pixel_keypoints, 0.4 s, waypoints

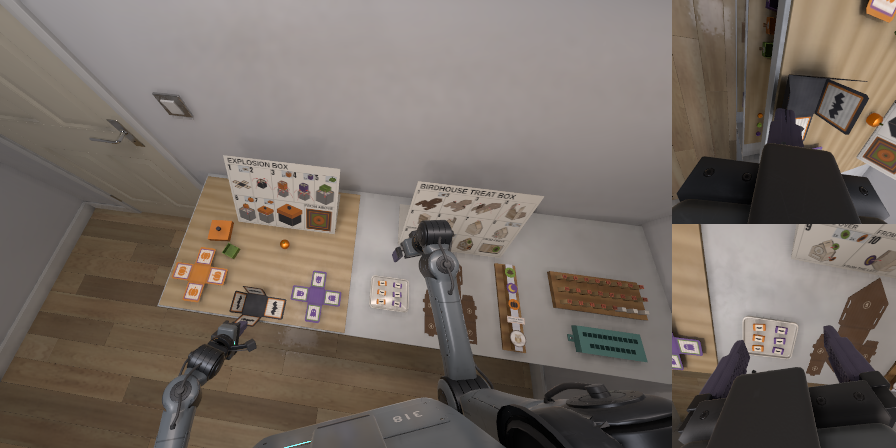R 247 101 805, 0 36 93, 98 -19 7, 94. L -323 349 835, 6 -4 100, 13 -99 -5, 0. Base. Camera 988, 0 -36 -93

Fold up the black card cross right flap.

R585528500 L394631523408629514407639503 B500500500
